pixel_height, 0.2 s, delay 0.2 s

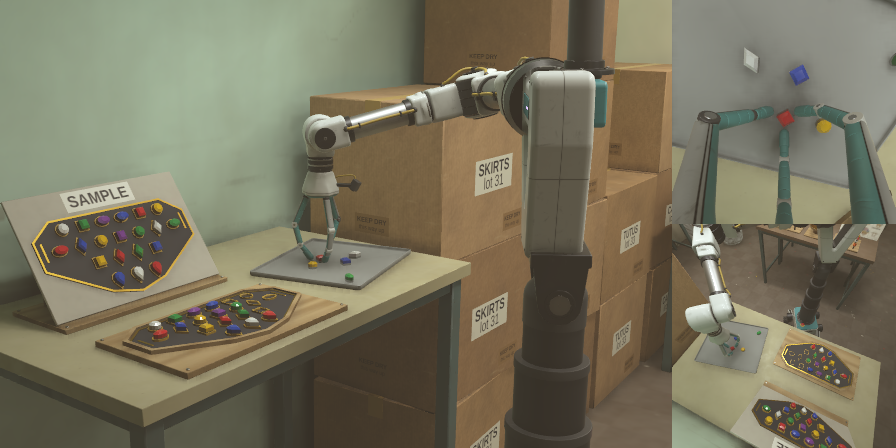R -35 550 1989, 0 100 0, -59 0 -81, 33, tips 0 -23 199, 20 11 199, -20 12 200. Base. Camera 569, 0 23 97, 100 0 0

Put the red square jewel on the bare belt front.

R320255018500500500489t500507501i493496501m508495500 B500500500
